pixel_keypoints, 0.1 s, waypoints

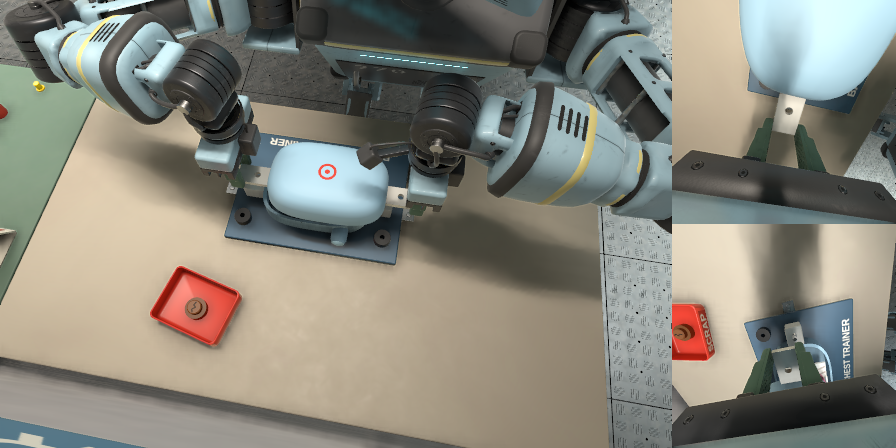R -154 -87 716, 2 39 92, 17 -91 39, 31. L 128 -41 693, 2 39 92, 17 -91 38, 31. Base. Camera 741, -2 -38 -92

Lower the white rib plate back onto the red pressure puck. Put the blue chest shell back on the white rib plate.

R376344537391427533399392530 L578389539569430531566468534 B499500500
